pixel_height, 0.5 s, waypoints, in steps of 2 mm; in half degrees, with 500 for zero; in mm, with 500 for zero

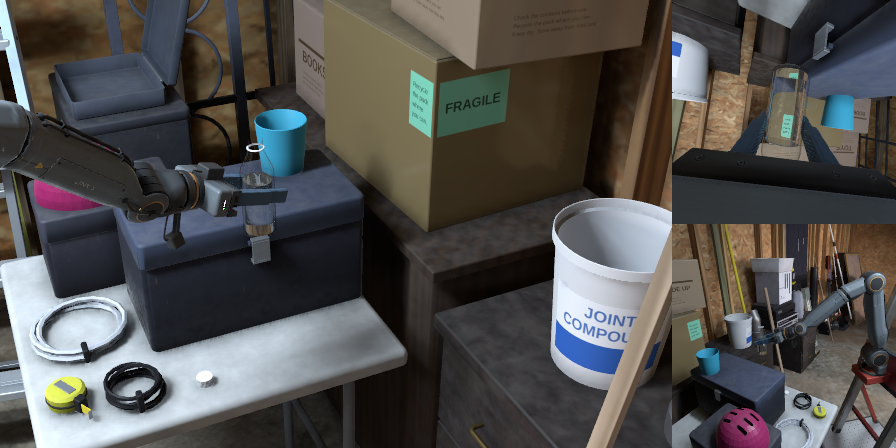R -129 755 1383, 68 34 65, -69 -1 73, 59. Camera 1854, 0 51 86, 100 1 0

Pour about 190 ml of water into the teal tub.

R288149561500495500495
